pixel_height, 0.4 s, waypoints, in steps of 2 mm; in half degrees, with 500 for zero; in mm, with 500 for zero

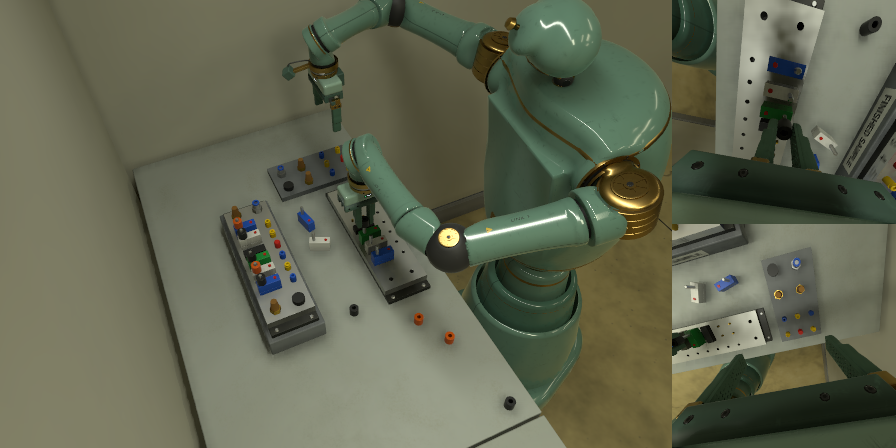R -69 888 1148, 0 100 0, -39 0 92, 110. L 13 1013 895, 0 100 0, -92 0 -39, 19. Camera 1920, -4 75 66, 100 5 0

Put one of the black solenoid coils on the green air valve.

R327112516 L363221449500500500481
